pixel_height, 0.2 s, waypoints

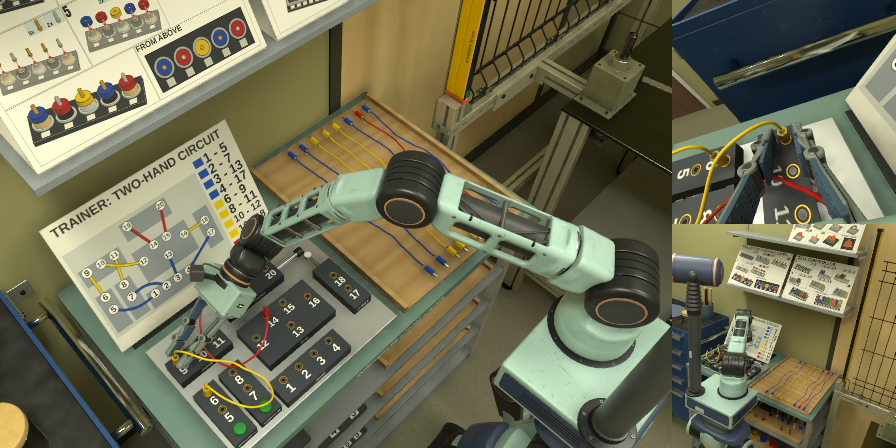R -284 1143 556, -57 60 -56, -67 5 74, 24. Base. Camera 1208, 1 80 61, 100 -1 0

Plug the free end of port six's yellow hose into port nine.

R185339095499500501500 B500500500
